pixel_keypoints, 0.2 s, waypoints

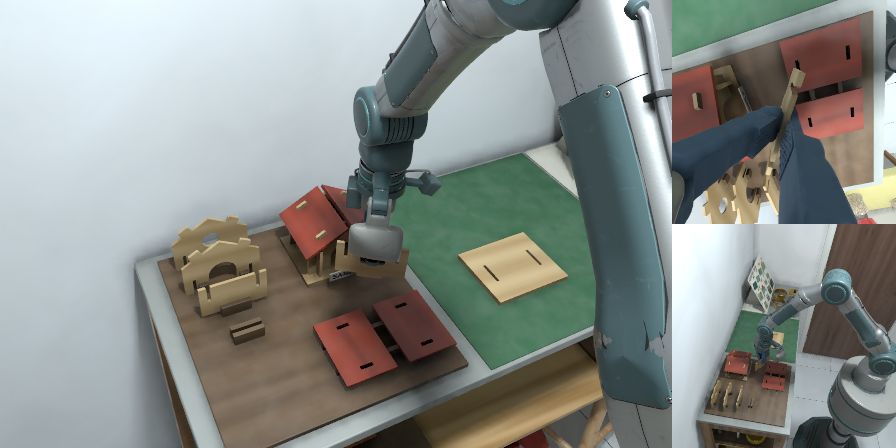R 54 46 927, -5 74 67, -11 66 -75, 4. Base. Camera 778, 5 -74 -67

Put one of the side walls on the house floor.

R571445518563529514561541519
